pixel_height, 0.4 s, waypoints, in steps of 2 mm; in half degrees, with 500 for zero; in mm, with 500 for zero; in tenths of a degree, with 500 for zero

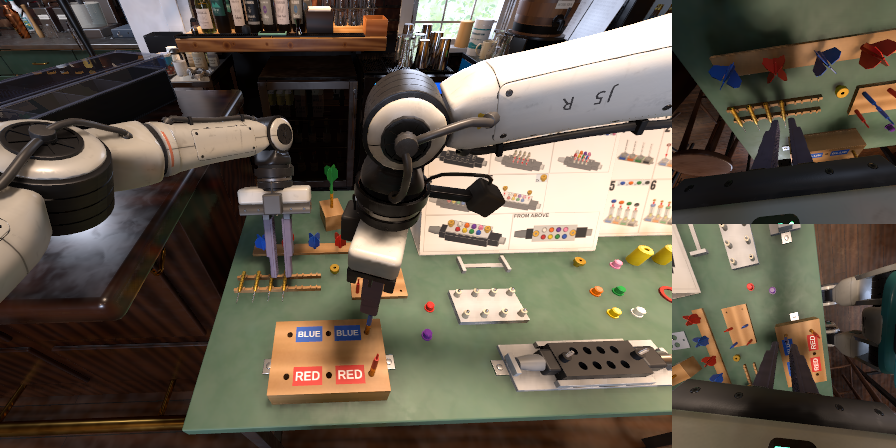R 52 349 212, 0 100 0, -31 0 -95, 20. L -109 448 335, 3 87 -50, 100 0 4, 17. Base. Camera 1350, 0 69 72, 100 0 0

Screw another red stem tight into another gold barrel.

R376265506500426499500 L281269451 B500500500
